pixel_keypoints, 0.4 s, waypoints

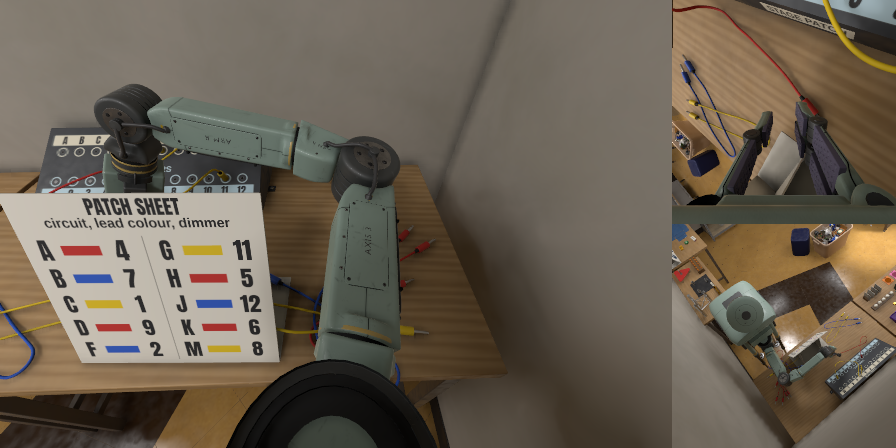R -416 -7 539, -45 65 61, 80 -1 60, 29. Base. Head -2 47. Camera 1313, 0 -68 -73

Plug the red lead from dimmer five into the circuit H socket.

R287429496286499512312486518 B500500500
